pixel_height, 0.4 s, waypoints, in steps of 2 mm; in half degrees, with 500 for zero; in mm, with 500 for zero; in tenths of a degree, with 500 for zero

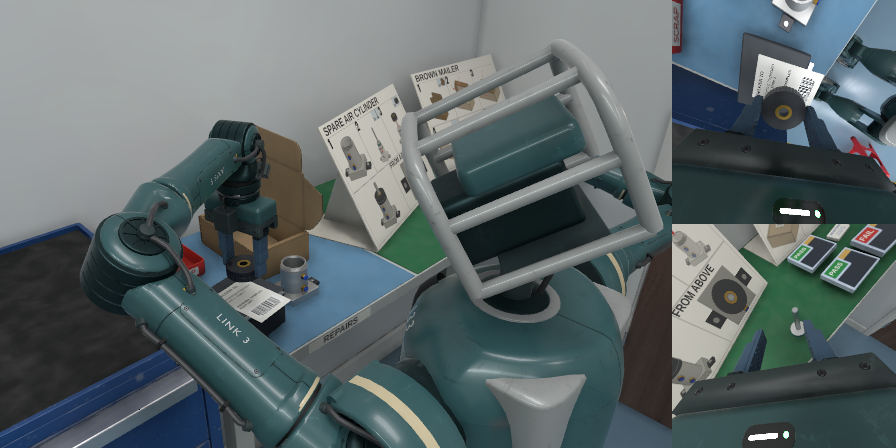R 358 506 1210, -9 62 78, 99 1 11, 53. L -147 492 780, 0 100 0, 85 0 -53, 57. Base. Camera 1493, 0 47 88, 100 -1 0

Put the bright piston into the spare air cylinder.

R488173486501504500500 L243262501500500500490 B500500500
